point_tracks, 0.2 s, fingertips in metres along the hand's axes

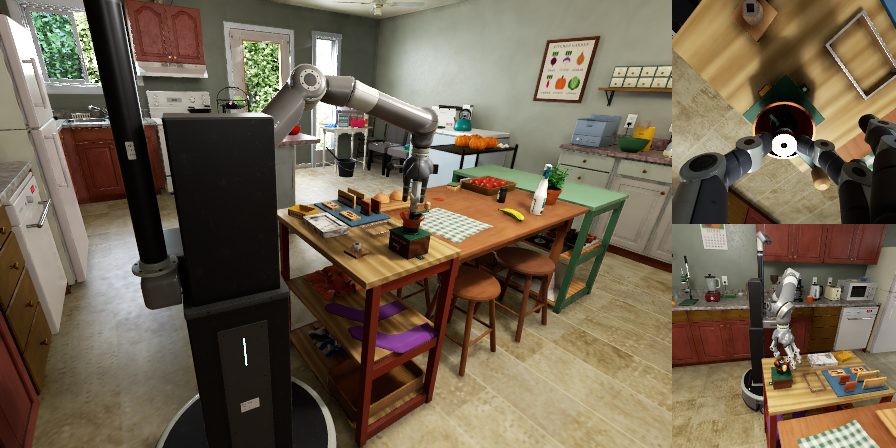R 274 -65 1177, -3 92 38, 20 -37 91, 23, tips 0 -24 175, 30 94 176, 0 22 177, -30 95 176. Base. Camera 1362, 3 -92 -38
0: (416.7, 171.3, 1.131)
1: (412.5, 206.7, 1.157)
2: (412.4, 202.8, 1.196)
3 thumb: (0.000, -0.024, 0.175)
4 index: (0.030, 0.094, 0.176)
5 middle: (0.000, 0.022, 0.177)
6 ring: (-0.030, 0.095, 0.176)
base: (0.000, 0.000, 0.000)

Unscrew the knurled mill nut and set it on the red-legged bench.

0: (416.8, 171.1, 1.131)
1: (414.4, 205.8, 1.164)
2: (410.8, 203.1, 1.189)
3 thumb: (0.000, -0.004, 0.167)
4 index: (0.030, 0.095, 0.176)
5 middle: (0.000, -0.007, 0.165)
6 ring: (-0.030, 0.094, 0.176)
base: (0.000, 0.000, 0.001)
